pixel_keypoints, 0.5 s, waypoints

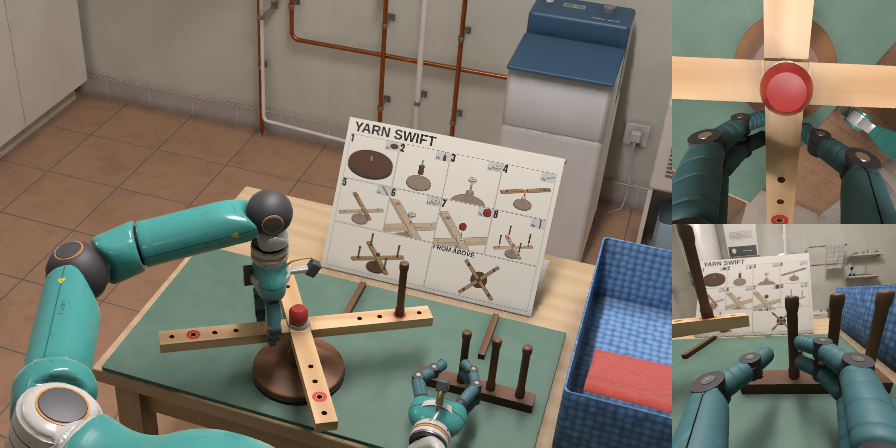R 191 239 1672, 30 -53 79, 95 19 -24, 20, tips 0 -19 145, 12 18 146, -12 19 146. L -109 174 1695, -3 82 57, 20 57 -80, 27, tips 0 22 145, 12 -23 146, -12 -22 146. Base. Camera 1225, 2 -82 -57

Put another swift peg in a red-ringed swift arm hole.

R603798502607719502634728501t500500500i500500500m500500500 L433569500435665504433645497t500468484i500529488m500529488
